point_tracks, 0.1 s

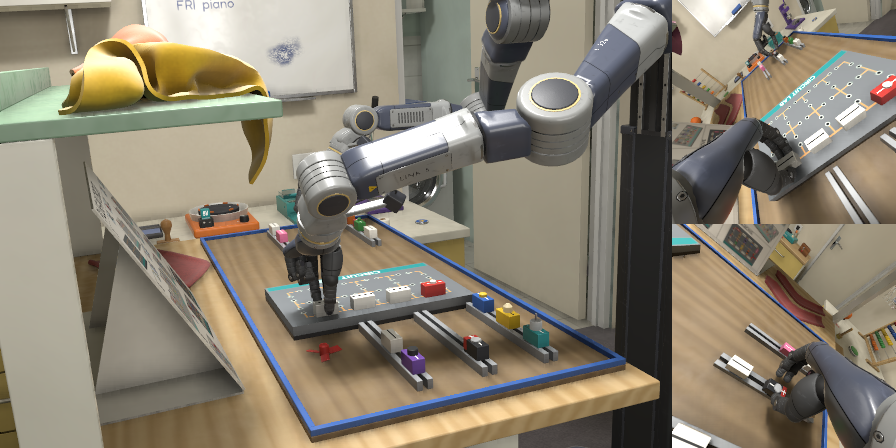R -35 -9 1548, 7 97 25, -95 14 -29, 24, tips 15 27 124, 24 66 125, 6 66 125, -10 40 66, -22 39 59. L -15 117 1067, 6 96 28, 25 26 -93, 17, tips 16 -31 124, 23 -64 125, 6 -63 125, -10 -43 56, -22 -42 51. Base. Camera 424, -6 -97 -24
0: (314.9, 165.0, 1.518)
1: (328.7, 217.3, 1.555)
2: (309.6, 220.1, 1.542)
3: (0.015, 0.027, 0.124)
4: (0.024, 0.066, 0.125)
5: (0.006, 0.066, 0.125)
6: (-0.010, 0.040, 0.066)
7: (-0.022, 0.039, 0.059)
10: (320.1, 224.6, 1.033)
11: (328.1, 304.8, 1.049)
12: (322.2, 295.9, 1.084)
13: (0.016, -0.031, 0.124)
14: (0.023, -0.064, 0.125)
15: (0.006, -0.063, 0.125)
16: (-0.010, -0.043, 0.056)
17: (-0.022, -0.042, 0.051)
base: (0.000, 0.000, 0.000)

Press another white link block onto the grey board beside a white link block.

0: (316.0, 169.9, 1.521)
1: (327.8, 222.3, 1.556)
2: (311.8, 224.6, 1.546)
3: (0.015, 0.030, 0.124)
4: (0.024, 0.063, 0.125)
5: (0.006, 0.062, 0.125)
10: (322.2, 214.0, 1.027)
11: (330.4, 295.5, 1.041)
12: (322.8, 285.8, 1.080)
13: (0.016, -0.029, 0.124)
14: (0.023, -0.067, 0.125)
15: (0.006, -0.066, 0.125)
16: (-0.011, -0.043, 0.056)
17: (-0.021, -0.041, 0.051)
